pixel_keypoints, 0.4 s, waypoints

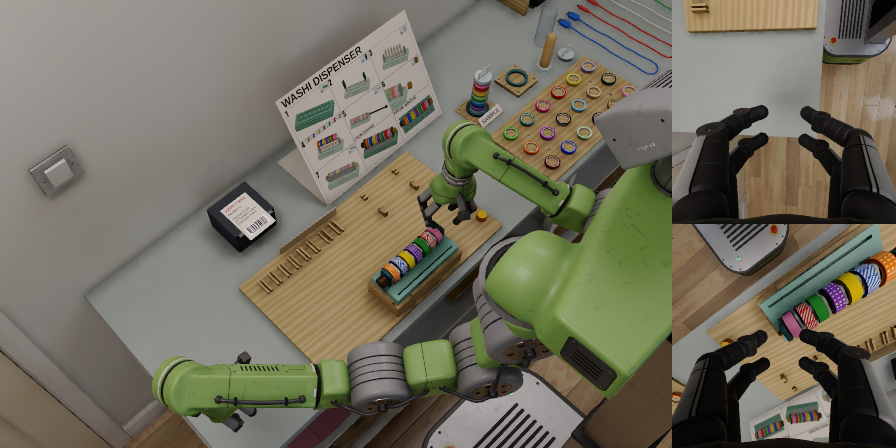R 233 -20 1547, -5 51 86, -98 15 -15, 35, tips 18 -26 147, 18 25 147, -18 25 147, -18 -26 147. L -193 329 1328, 17 32 93, 68 65 -34, 35, tips 18 25 146, 18 -26 146, -18 -27 147, -18 26 146. Base. Camera 1462, -5 -53 -84

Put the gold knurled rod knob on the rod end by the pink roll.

R640420555641455554622477547t500501500i500499500m500500500r500500500 L376751500407778499387742501t500500500i500499500m500499500r500500500 B500500500
